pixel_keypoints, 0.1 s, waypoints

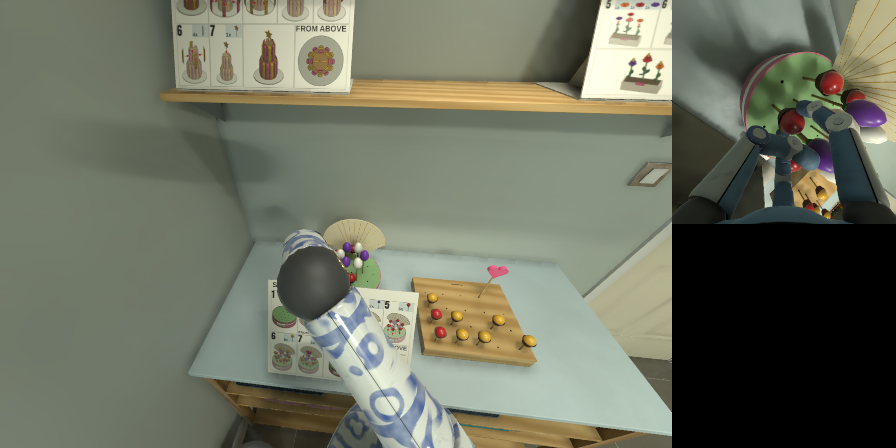R -18 159 870, 19 42 89, 90 -43 1, 36, tips 0 28 103, 22 12 151, -22 11 151. Base. Camera 1628, 0 -77 -64

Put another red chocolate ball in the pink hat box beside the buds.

R486551503489569503499561503t500501500i494499499m506499499 B500500500
